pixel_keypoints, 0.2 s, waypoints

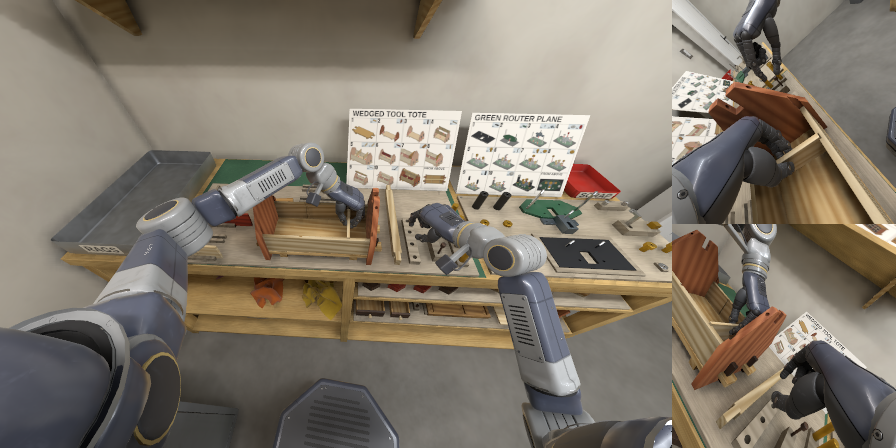R 213 16 601, -16 29 94, -39 -90 20, 11, tips 15 29 124, 15 66 125, 7 43 74, -10 40 66, -21 39 59. L 38 -5 677, -1 65 76, -100 -5 3, 3, tips 15 -38 125, 24 -56 125, 6 -56 125, -10 -43 56, -22 -42 51. Base. Head 9 49. Camera 621, 0 -66 -75

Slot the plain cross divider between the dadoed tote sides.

R605486500582517498574497501t500500500i499500500m500500500l500500500 L514457517509501515513501515t502483494i498508497m499508496r500500500l501501501 B500500500
